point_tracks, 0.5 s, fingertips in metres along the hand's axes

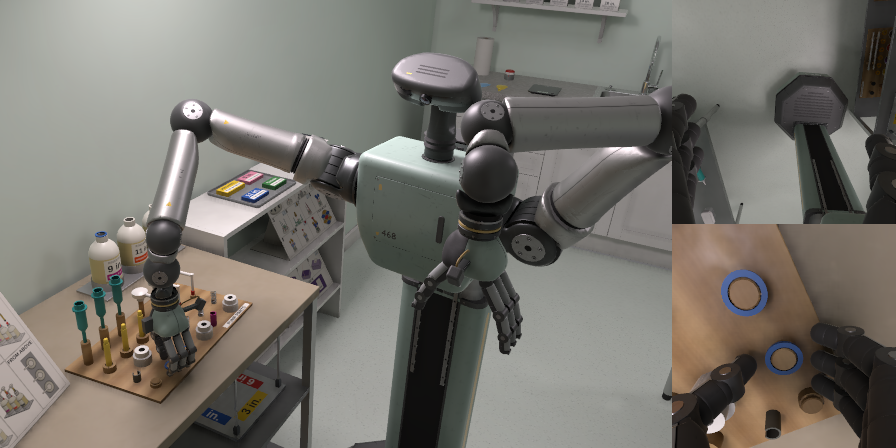R -378 311 1387, -2 91 41, 73 30 -62, 42, tips 0 -31 145, 23 29 146, 0 29 146, -23 29 146. L 193 142 914, -5 90 44, -83 -28 49, 126, tips 0 76 145, 23 -74 147, 0 -74 147, -23 -74 147. Base. Camera 940, 5 -90 -44
0: (165.6, 314.0, 1.338)
1: (162.9, 352.6, 1.406)
2: (178.0, 364.5, 1.368)
3 thumb: (0.000, -0.031, 0.145)
4 index: (0.023, 0.029, 0.146)
5 middle: (0.000, 0.029, 0.146)
6 ring: (-0.023, 0.029, 0.146)
10: (474.6, 247.2, 0.861)
11: (419.7, 300.3, 0.949)
12: (509.6, 335.0, 0.878)
13 thumb: (0.000, 0.076, 0.145)
14 index: (0.023, -0.074, 0.147)
15 middle: (0.000, -0.074, 0.147)
16 ring: (-0.023, -0.074, 0.147)
base: (0.000, 0.000, 0.000)

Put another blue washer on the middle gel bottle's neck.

0: (166.0, 316.7, 1.341)
1: (166.5, 357.7, 1.401)
2: (174.8, 364.3, 1.380)
3 thumb: (0.000, -0.021, 0.144)
4 index: (0.023, 0.022, 0.146)
5 middle: (0.000, 0.021, 0.146)
6 ring: (-0.023, 0.022, 0.146)
10: (474.8, 247.2, 0.861)
11: (419.8, 300.2, 0.949)
12: (509.7, 335.0, 0.878)
